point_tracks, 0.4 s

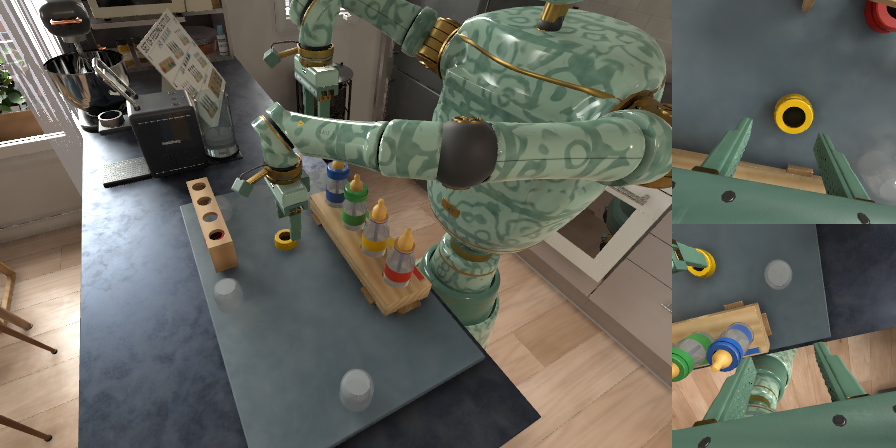R -44 -228 751, -3 72 69, -45 -63 63, 61. L -98 -2 712, -2 72 69, -46 -62 64, 64. Base. Camera 572, 3 -72 -69
0: (314.6, 61.1, 0.668)
1: (323.0, 127.0, 0.725)
2: (307.5, 110.9, 0.776)
10: (282.9, 174.4, 0.629)
11: (280.4, 209.8, 0.739)
12: (295.4, 235.1, 0.685)
base: (0.000, 0.000, 0.000)

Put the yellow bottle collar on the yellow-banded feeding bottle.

0: (314.7, 61.2, 0.668)
1: (323.1, 127.1, 0.725)
2: (307.6, 110.9, 0.776)
10: (278.5, 178.6, 0.644)
11: (275.9, 212.7, 0.753)
12: (290.2, 237.8, 0.700)
